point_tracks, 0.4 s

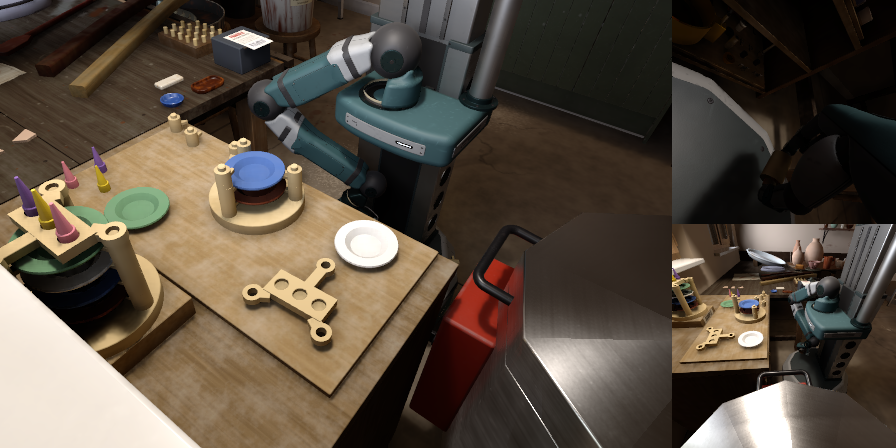R -21 15 1383, -6 47 88, -98 12 -14, 20, tips 15 22 124, 16 68 125, 6 44 64. Camera 1294, 5 -72 -70
0: (330.5, 208.7, 1.277)
1: (334.7, 227.1, 1.385)
2: (322.1, 228.7, 1.380)
3: (0.015, 0.022, 0.124)
4: (0.016, 0.068, 0.125)
5: (0.006, 0.044, 0.064)

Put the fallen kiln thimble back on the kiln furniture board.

0: (331.2, 196.2, 1.244)
1: (332.9, 216.3, 1.351)
2: (324.9, 217.3, 1.348)
3: (0.016, 0.028, 0.123)
4: (0.016, 0.063, 0.124)
